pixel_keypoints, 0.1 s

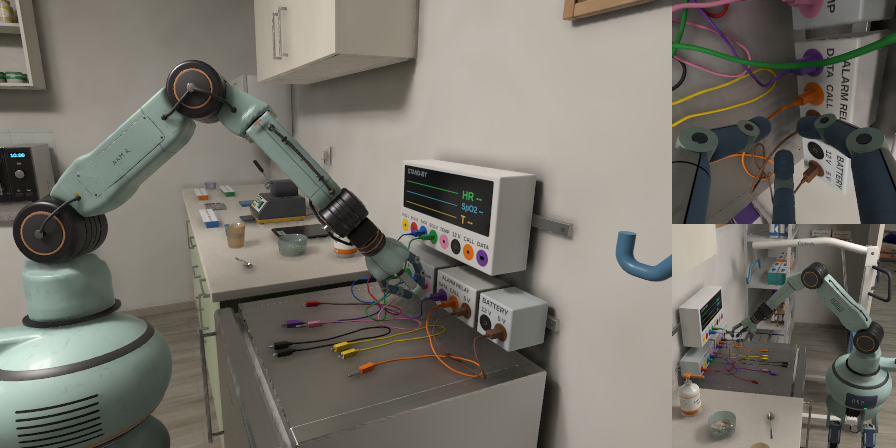R 174 143 917, 64 66 41, 76 -45 -46, 27, tips 0 -21 146, 18 10 146, -19 11 146. Base. Camera 483, 0 -97 -24

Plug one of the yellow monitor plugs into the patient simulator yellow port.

R545541499566603491582591502t500500500i500500500m500500500
